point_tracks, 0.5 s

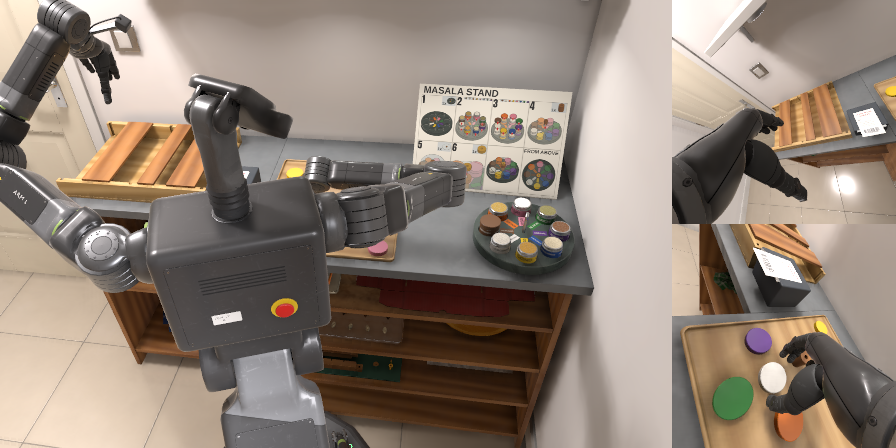R -97 -22 1563, 6 77 64, -50 -53 68, 63, tips 15 8 124, 24 86 125, 6 85 125, -10 41 66, -21 39 59. L -512 -313 1283, 5 75 66, 18 65 -74, 96, tips 15 12 123, 21 -106 124, 4 -106 125, -13 -107 122, -28 -104 102. Base. Camera 1053, -5 -75 -66
0: (295.6, 179.7, 1.487)
1: (307.1, 223.0, 1.535)
2: (293.3, 207.4, 1.592)
3: (0.015, 0.008, 0.124)
4: (0.024, 0.086, 0.125)
5: (0.006, 0.085, 0.125)
6: (-0.010, 0.041, 0.066)
7: (-0.021, 0.039, 0.059)
10: (92.2, 34.1, 1.203)
11: (106.6, 97.6, 1.240)
12: (112.7, 73.8, 1.326)
13: (0.015, 0.012, 0.123)
14: (0.021, -0.106, 0.124)
15: (0.004, -0.106, 0.125)
16: (-0.013, -0.107, 0.122)
17: (-0.028, -0.104, 0.102)
base: (0.000, 0.000, 0.000)

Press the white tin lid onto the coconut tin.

0: (296.3, 186.4, 1.501)
1: (307.7, 229.0, 1.550)
2: (294.0, 213.3, 1.606)
3: (0.015, 0.008, 0.125)
5: (0.006, 0.086, 0.125)
10: (92.3, 34.1, 1.204)
11: (106.7, 97.6, 1.240)
12: (112.7, 73.7, 1.326)
